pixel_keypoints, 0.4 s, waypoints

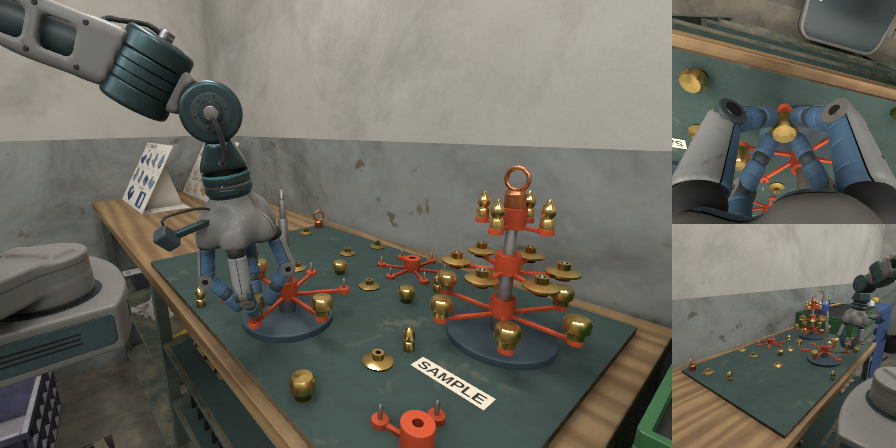R -121 107 530, 10 93 37, -14 -35 93, 25, tips 0 -21 157, 22 0 157, 0 22 157, -22 0 157. Base. Camera 339, -1 -96 -26

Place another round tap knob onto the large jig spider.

R401505507417626520418609493t500513494i479500489m500479489r520500490 B500500500
